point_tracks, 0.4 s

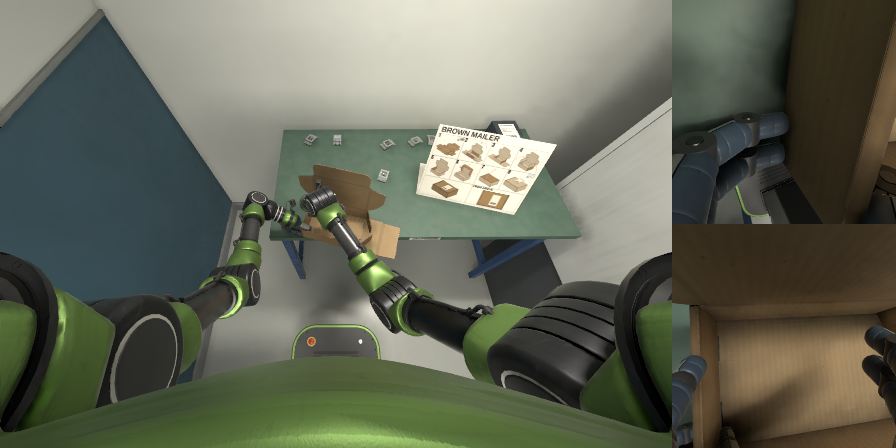R -41 -63 946, 31 5 95, 94 14 -31, 116, tips 0 -67 145, 12 66 146, -12 66 146. L -135 32 1004, 37 43 82, 90 4 -43, 3, tips 0 15 144, 12 -5 142, -12 -5 140. Base. Head 0 62. Camera 913, 0 -47 -88
0: (312.2, 202.6, 0.832)
1: (308.6, 204.6, 0.967)
2: (340.9, 208.8, 0.925)
3: (0.000, -0.067, 0.145)
4: (0.012, 0.066, 0.146)
5: (-0.012, 0.066, 0.146)
10: (286.8, 217.9, 0.905)
11: (304.8, 230.9, 0.999)
12: (300.0, 230.6, 1.009)
13: (0.000, 0.015, 0.144)
14: (0.012, -0.005, 0.142)
15: (-0.012, -0.005, 0.140)
base: (0.000, 0.000, 0.000)
head: (0.001, 1.082)

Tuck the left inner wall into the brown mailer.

0: (312.5, 204.3, 0.841)
1: (309.7, 206.5, 0.977)
2: (341.5, 210.1, 0.932)
3: (0.000, -0.067, 0.146)
4: (0.012, 0.065, 0.146)
5: (-0.012, 0.066, 0.147)
10: (287.6, 220.1, 0.914)
11: (305.2, 232.6, 1.009)
12: (301.2, 232.3, 1.017)
13: (0.000, -0.011, 0.129)
14: (0.012, 0.007, 0.136)
15: (-0.012, 0.006, 0.137)
